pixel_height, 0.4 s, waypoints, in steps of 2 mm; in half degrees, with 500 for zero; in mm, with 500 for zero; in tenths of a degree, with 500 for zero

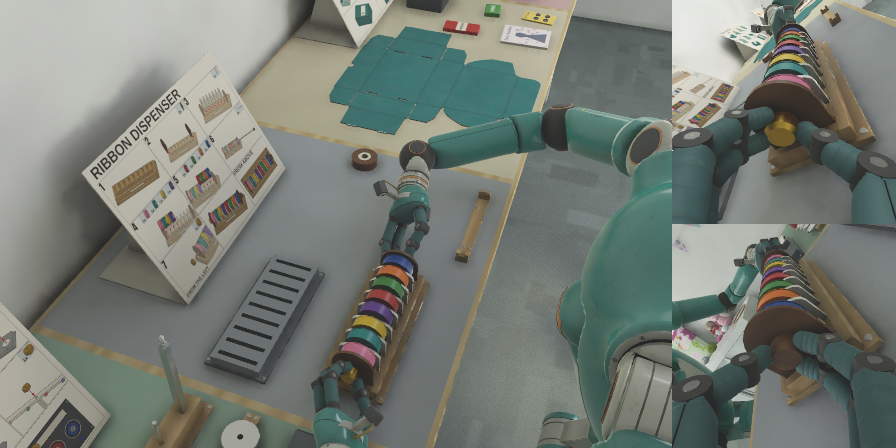R 115 915 891, -18 21 -96, -58 76 27, 15, tips 0 -17 145, 12 15 146, -12 17 146. L 14 917 627, 13 18 98, 71 67 -22, 17, tips 0 17 144, 12 -16 146, -12 -18 146. Base. Camera 1750, 0 68 73, 100 1 0

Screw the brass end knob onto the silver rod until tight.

R401255418505500512485t500520491i500486495m500482492 L348378417496501490504t500503500i500498500m500498500 B500500500
